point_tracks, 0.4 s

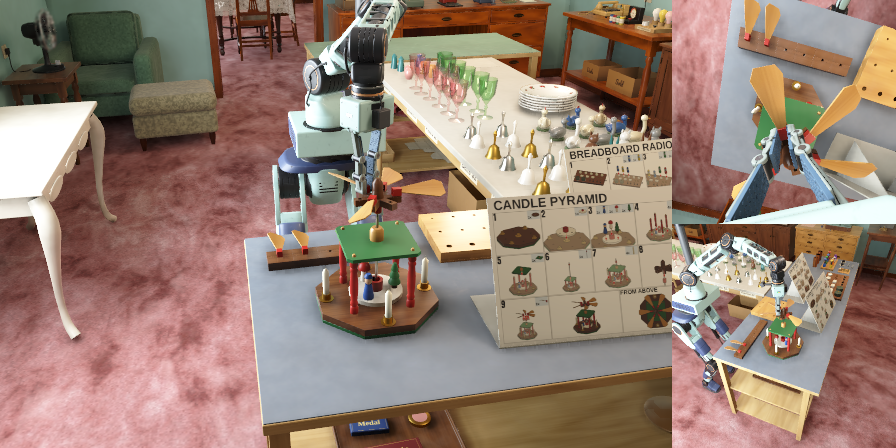R 62 -87 1304, 0 91 42, 76 -28 58, 13. Base. Camera 794, -2 -89 -45
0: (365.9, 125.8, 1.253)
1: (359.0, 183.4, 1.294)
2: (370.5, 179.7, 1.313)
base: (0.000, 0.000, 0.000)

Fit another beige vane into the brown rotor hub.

0: (365.9, 126.3, 1.253)
1: (356.3, 184.7, 1.290)
2: (373.1, 179.3, 1.318)
